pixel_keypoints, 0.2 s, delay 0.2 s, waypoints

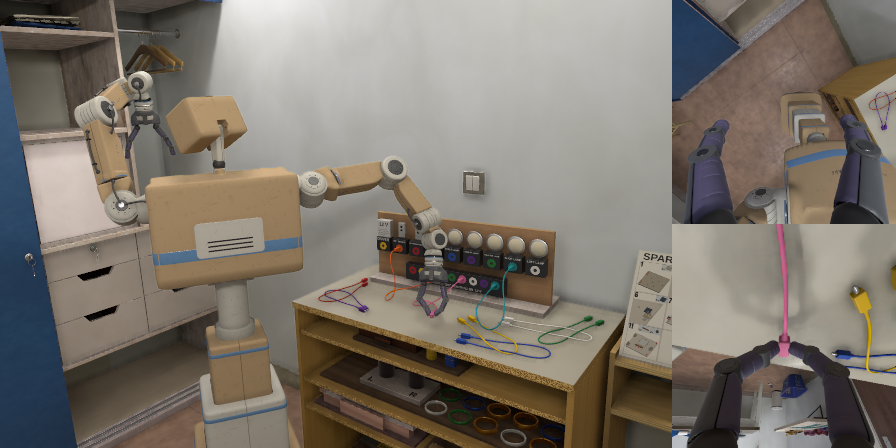R 315 286 1719, -5 99 -14, 93 0 -36, 7, tips 0 -12 146, 0 12 146. L -636 -243 1802, 0 93 37, 95 -12 28, 126, tips 0 75 146, 0 -74 147. Base. Camera 741, -5 -97 -23

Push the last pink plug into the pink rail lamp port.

R593547513591600517594601514t500521489i500470483 L310340500337390500292395500 B499500500
